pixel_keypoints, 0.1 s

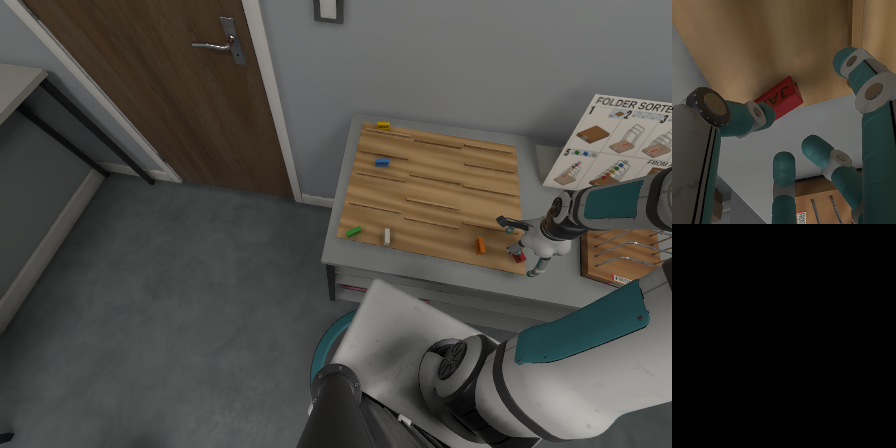R 522 67 739, 25 37 89, 95 -27 -15, 29, tips 0 -24 145, 64 -21 153, 13 18 146, -13 18 146, -62 -20 153. Base. Camera 765, 0 -43 -90

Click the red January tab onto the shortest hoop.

R705517522676543520698534518t500498501i494502500m500500500r500500500l505502499
